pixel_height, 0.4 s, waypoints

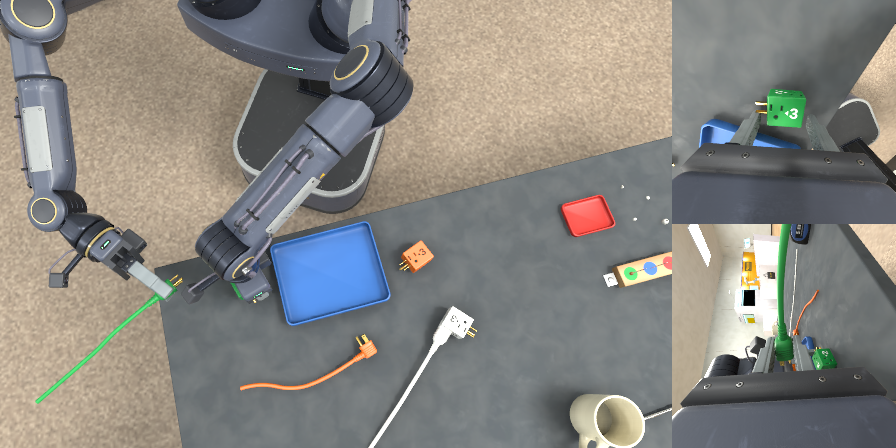R -290 807 129, 80 17 -58, -20 98 1, 24. L -164 912 171, 0 100 0, -53 0 85, 65. Camera 936, -1 96 29, 100 1 0

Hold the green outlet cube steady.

R164290129500500500476 L253278016500500500460
